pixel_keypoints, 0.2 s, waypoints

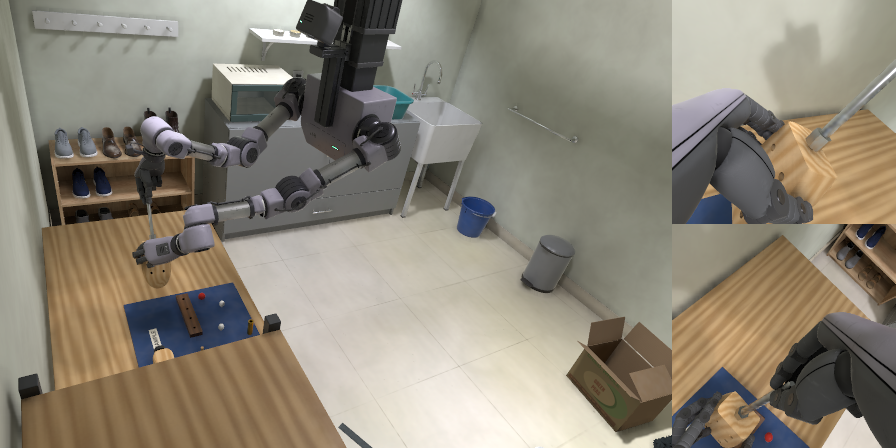R -585 -75 1443, 8 99 10, -66 -3 75, 0, tips 14 39 124, 21 54 125, 5 55 125, -12 43 56, -28 40 51. L -566 83 1456, -41 22 88, 89 -12 45, 73, tips 14 -5 124, 25 -92 128, 5 -93 126, -15 -91 121, -31 -61 109. Base. Camera 1200, 18 -82 -54

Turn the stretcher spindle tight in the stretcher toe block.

R307404500312462502312462498t503520491i499491497m500490495r500500500l500500501 L322528499332535497306540502t503464494i499513502m500512500r500503500l499499500 B500500500
